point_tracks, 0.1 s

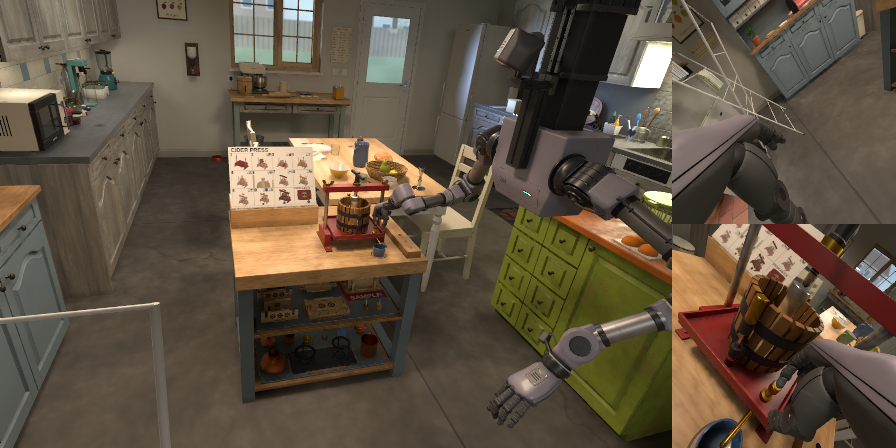R 201 1 1844, -10 89 45, -51 -43 74, 16, tips 15 23 124, 22 66 125, 5 43 74, -11 40 66, -27 38 59. L 439 450 990, -7 90 44, 96 -5 26, 96, tips 15 12 123, 26 -105 124, 5 -106 125, -16 -106 122, -40 -102 103. Base. Camera 1653, 7 -90 -43
0: (382.6, 199.4, 1.790)
1: (381.0, 225.0, 1.830)
2: (376.4, 221.6, 1.857)
3: (0.015, 0.023, 0.124)
4: (0.022, 0.066, 0.125)
5: (0.005, 0.043, 0.074)
6: (-0.011, 0.040, 0.066)
7: (-0.027, 0.038, 0.059)
10: (526.6, 369.5, 0.938)
11: (532.5, 401.6, 1.005)
12: (492.6, 409.4, 0.975)
13: (0.015, 0.012, 0.123)
14: (0.026, -0.105, 0.124)
15: (0.005, -0.106, 0.125)
16: (-0.016, -0.106, 0.122)
17: (-0.040, -0.102, 0.103)
base: (0.000, 0.000, 0.000)

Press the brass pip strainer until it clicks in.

0: (382.3, 200.4, 1.793)
1: (382.1, 226.5, 1.827)
2: (376.1, 222.4, 1.862)
4: (0.024, 0.086, 0.128)
10: (527.0, 369.8, 0.936)
11: (533.0, 401.9, 1.004)
12: (493.0, 409.7, 0.973)
